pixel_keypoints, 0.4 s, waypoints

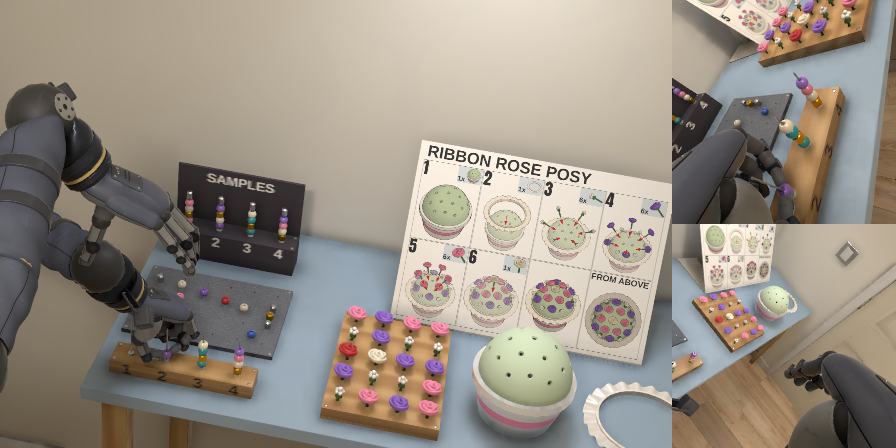R -237 38 1337, -11 82 56, 98 -1 21, 96, tips 15 -12 123, 21 106 124, 4 106 125, -13 107 122, -28 104 102. L -257 201 1693, -12 82 55, -81 25 -54, 2, tips 18 -33 107, 19 -58 108, 6 -43 68, -10 -41 61, -21 -40 55. Camera 1162, 11 -82 -56

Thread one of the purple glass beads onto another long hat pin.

R303419500 L333607501323704501339696502t500503501i500497500m500500501r500500501l501500501
